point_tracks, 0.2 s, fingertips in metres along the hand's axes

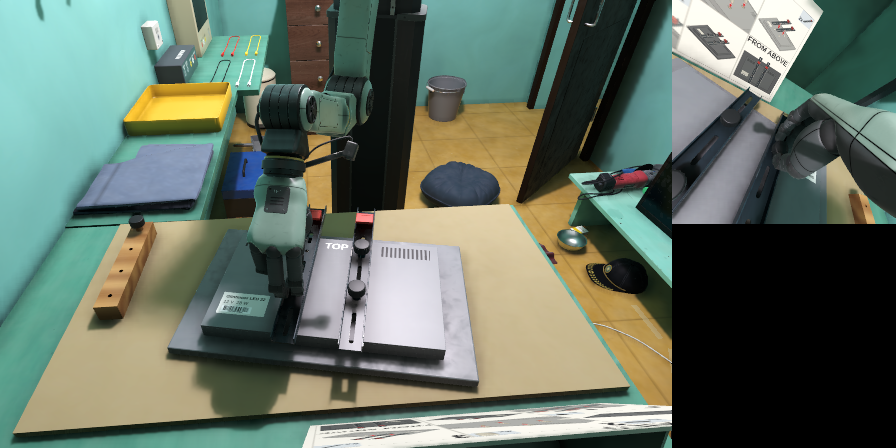R -67 86 680, 1 78 62, -14 62 -77, 18, tips 19 38 148, 31 76 149, 8 74 149, -13 49 71. Base. Camera 595, -1 -78 -62
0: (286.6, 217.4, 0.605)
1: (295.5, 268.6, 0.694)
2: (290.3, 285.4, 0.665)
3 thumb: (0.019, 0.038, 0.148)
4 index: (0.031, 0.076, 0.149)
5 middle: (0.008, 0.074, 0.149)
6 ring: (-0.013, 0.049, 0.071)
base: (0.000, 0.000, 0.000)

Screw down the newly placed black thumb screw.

0: (287.8, 218.4, 0.603)
1: (297.1, 272.8, 0.687)
2: (290.0, 282.3, 0.671)
3 thumb: (0.022, 0.054, 0.143)
4 index: (0.030, 0.068, 0.147)
5 middle: (0.008, 0.068, 0.147)
6 ring: (-0.013, 0.050, 0.069)
